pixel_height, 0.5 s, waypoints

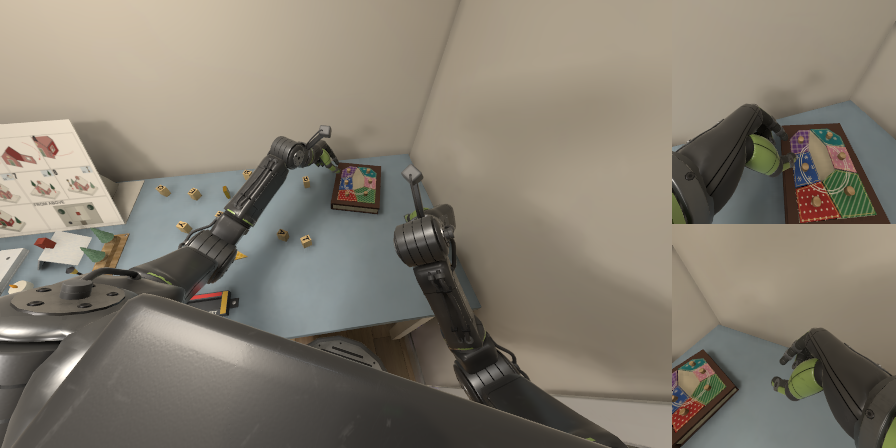R 191 446 323, -17 79 59, 97 1 26, 12, tips 15 28 124, 15 66 126, 6 44 75, -10 40 66, -21 40 59. L 1 517 573, 60 79 6, 9 0 -100, 12, tips 15 -28 124, 15 -66 126, 6 -44 71, -10 -40 64, -21 -38 57. Base. Camera 608, 0 83 56, 100 0 0

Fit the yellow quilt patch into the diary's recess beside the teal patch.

R415214162500500500499t500500500i500500500m500500500r500500500l500500500 L284191093501544507499t500500500i500499500m500500503r500500502l500500501 B500500500
